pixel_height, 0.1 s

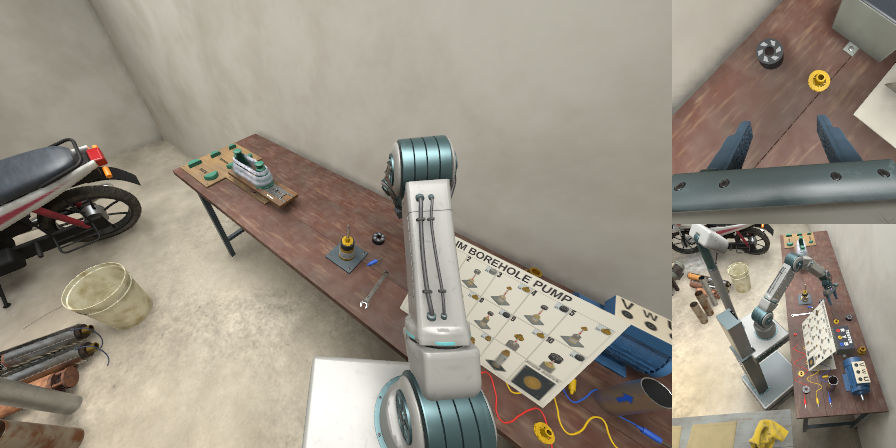R 300 663 628, 51 86 5, 10 0 -100, 70. Base. Camera 794, 0 73 69, 100 0 0

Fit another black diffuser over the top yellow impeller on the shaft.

R428223114500500500500 B500500500
